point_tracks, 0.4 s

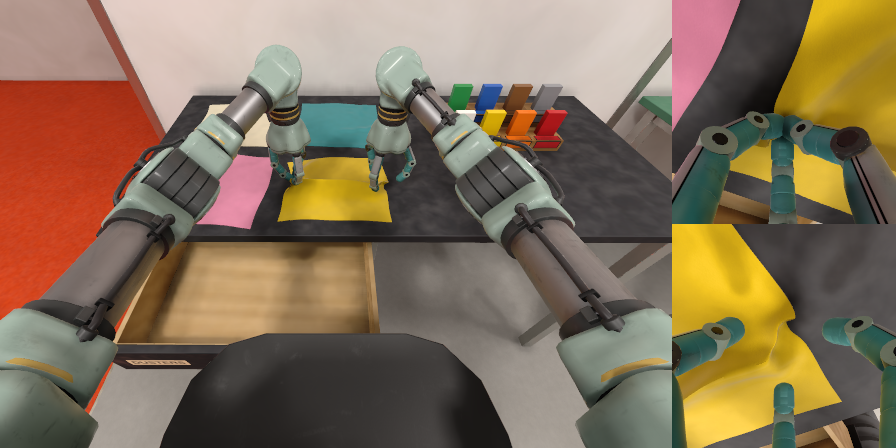R 114 -116 708, 0 66 75, 50 65 -57, 65, tips 0 -41 147, 35 20 147, -35 20 147. L -102 -115 702, 0 66 75, 50 -65 57, 0, tips 0 5 146, 6 -3 146, -10 -7 147. Base. Head 0 49. Camera 1298, 0 -66 -75
0: (388.8, 131.1, 0.617)
1: (372.0, 165.9, 0.732)
2: (392.6, 185.5, 0.683)
3: (0.000, -0.041, 0.147)
4: (0.035, 0.020, 0.147)
5: (-0.035, 0.020, 0.147)
10: (286.2, 130.6, 0.611)
11: (295.0, 173.0, 0.708)
12: (290.1, 177.7, 0.696)
13: (0.000, 0.005, 0.146)
14: (0.006, -0.003, 0.146)
15: (-0.010, -0.007, 0.147)
base: (0.000, 0.000, 0.000)
head: (0.001, 0.849)

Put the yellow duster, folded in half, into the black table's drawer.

0: (389.1, 132.7, 0.621)
1: (370.6, 165.4, 0.740)
2: (394.7, 188.5, 0.683)
3: (0.000, -0.048, 0.146)
4: (0.041, 0.024, 0.147)
5: (-0.041, 0.024, 0.147)
10: (286.3, 130.7, 0.611)
11: (298.7, 169.5, 0.717)
12: (286.2, 181.5, 0.687)
13: (0.000, -0.020, 0.129)
14: (-0.023, 0.014, 0.120)
15: (0.022, 0.012, 0.120)
